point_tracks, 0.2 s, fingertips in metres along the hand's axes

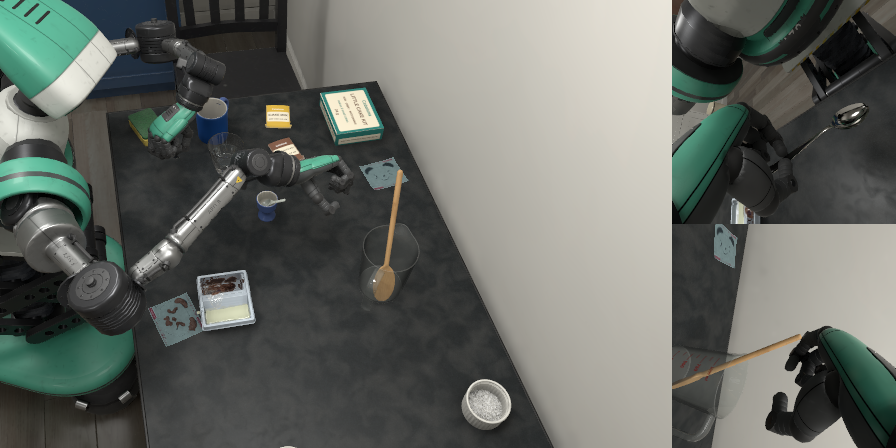R 19 -44 1249, 66 69 30, 48 -70 54, 16, tips 17 25 106, 17 69 108, 7 43 74, -10 40 66, -21 39 60. L -363 -147 1414, 2 76 65, 86 -34 37, 0, tips 18 -36 106, 19 -54 108, 6 -45 65, -10 -42 58, -22 -41 53. Camera 1214, 11 -60 -79
0: (303.2, 157.0, 1.213)
1: (340.1, 206.9, 1.240)
2: (348.6, 194.7, 1.259)
3 thumb: (0.017, 0.025, 0.106)
4 index: (0.017, 0.069, 0.108)
5 middle: (0.007, 0.043, 0.074)
6 ring: (-0.010, 0.040, 0.066)
7 little: (-0.021, 0.039, 0.060)
10: (161.3, 110.0, 1.337)
11: (176.3, 155.9, 1.418)
12: (167.7, 158.6, 1.411)
13 thumb: (0.018, -0.036, 0.106)
14 index: (0.019, -0.054, 0.108)
15 middle: (0.006, -0.045, 0.065)
16 ring: (-0.010, -0.042, 0.058)
17 little: (-0.022, -0.041, 0.053)

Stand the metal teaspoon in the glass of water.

0: (303.3, 157.0, 1.213)
1: (340.2, 207.0, 1.240)
2: (348.7, 194.7, 1.259)
3 thumb: (0.017, 0.024, 0.107)
4 index: (0.017, 0.068, 0.108)
6 ring: (-0.010, 0.041, 0.065)
10: (174.5, 93.3, 1.331)
11: (191.6, 143.3, 1.401)
12: (182.9, 146.1, 1.393)
13 thumb: (0.018, -0.041, 0.103)
14 index: (0.020, -0.050, 0.105)
15 middle: (0.006, -0.045, 0.064)
16 ring: (-0.010, -0.043, 0.056)
17 little: (-0.022, -0.041, 0.051)
